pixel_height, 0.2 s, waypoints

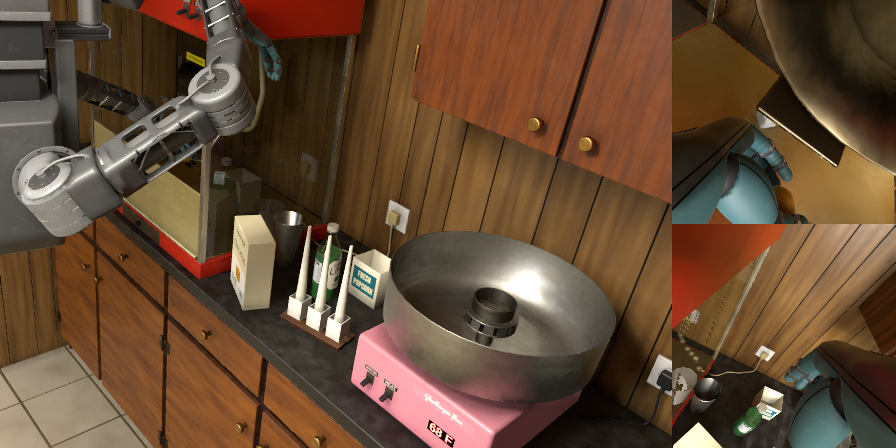R -148 421 1530, 0 100 0, 84 0 54, 96, tips 15 -12 123, 21 106 124, 4 106 125, -13 107 122. L -361 856 2014, 69 47 -55, -26 -54 -80, 37, tips 18 -20 125, 21 -71 126, 4 -71 125, -12 -72 122. Base. Camera 997, 6 46 89, 99 -13 0

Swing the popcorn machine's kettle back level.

R248074575 L189159133501500501485t488469490i500500500m500500500r500500500 B500500500
